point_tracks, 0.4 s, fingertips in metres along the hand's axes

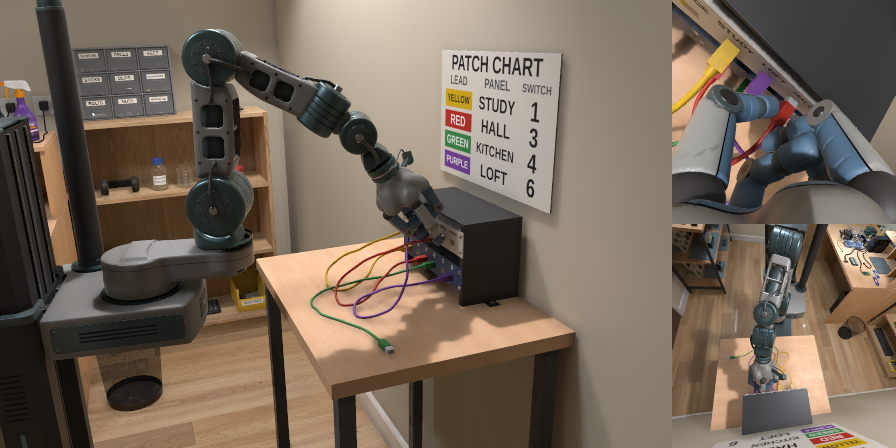R 192 22 1208, 59 73 35, 28 22 -93, 17, tips 0 -19 156, -15 0 129, 0 17 159, 23 0 97. Base. Camera 1372, -4 -95 -30
0: (397.9, 188.8, 1.166)
1: (427.1, 231.7, 1.225)
2: (435.0, 236.2, 1.190)
3 thumb: (0.000, -0.019, 0.156)
4 index: (-0.015, 0.000, 0.129)
5 middle: (0.000, 0.017, 0.159)
6 ring: (0.023, 0.000, 0.097)
base: (0.000, 0.000, 0.000)

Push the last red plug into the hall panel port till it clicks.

0: (390.1, 193.1, 1.159)
1: (420.3, 233.4, 1.223)
2: (428.4, 238.5, 1.189)
3 thumb: (0.000, -0.017, 0.158)
4 index: (-0.018, 0.000, 0.127)
6 ring: (0.024, 0.000, 0.098)
